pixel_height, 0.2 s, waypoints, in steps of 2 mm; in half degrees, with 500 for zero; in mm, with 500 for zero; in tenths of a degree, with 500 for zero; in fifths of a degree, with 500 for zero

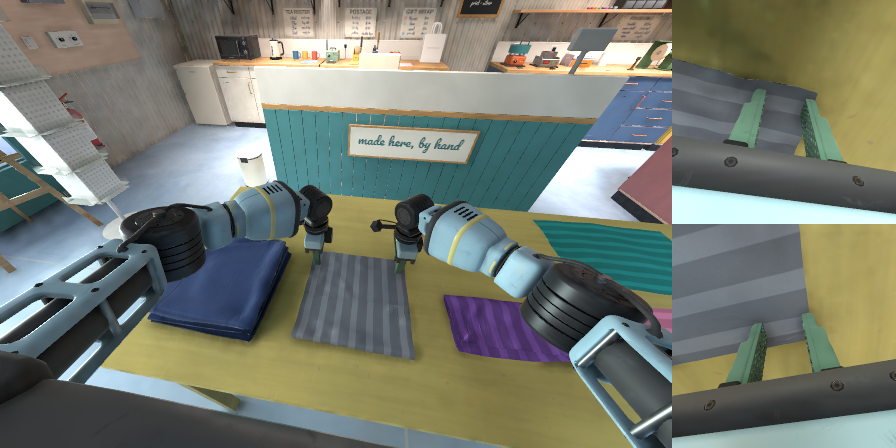R 189 553 416, 0 100 0, 12 0 99, 36. L -56 554 449, 0 100 0, 11 0 99, 36. Base. Head 9 43. Camera 1368, 0 68 73, 100 0 0

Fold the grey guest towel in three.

R397263407500500500491 L317255407500500500491 B500500500
